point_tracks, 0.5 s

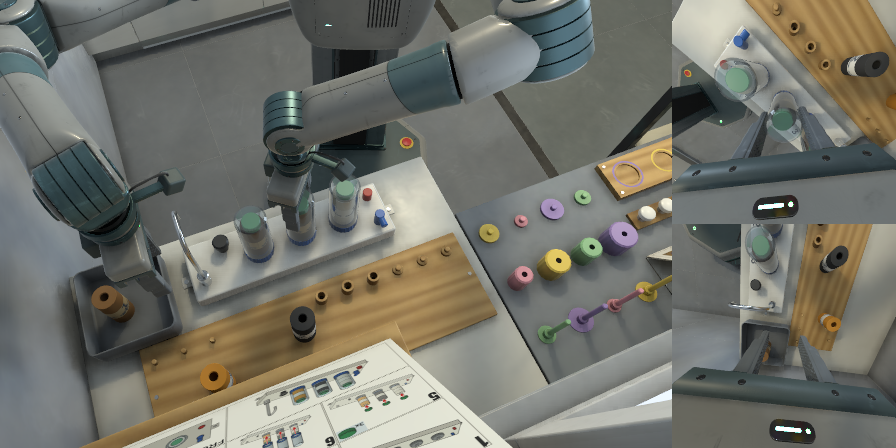R -271 69 762, -1 43 90, 37 84 -39, 55. L -69 -27 926, -2 43 90, -26 87 -41, 57. Base. Camera 964, 1 -43 -90
0: (126.5, 236.9, 0.654)
1: (149.4, 247.7, 0.777)
2: (161.1, 291.4, 0.747)
10: (293.8, 174.5, 0.817)
11: (291.1, 226.4, 0.910)
12: (303.5, 190.4, 0.942)
base: (0.000, 0.000, 0.000)

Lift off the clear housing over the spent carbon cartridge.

0: (127.0, 236.9, 0.653)
1: (149.7, 247.6, 0.777)
2: (161.4, 291.3, 0.747)
10: (295.3, 172.6, 0.814)
11: (295.9, 222.8, 0.908)
12: (301.7, 191.0, 0.936)
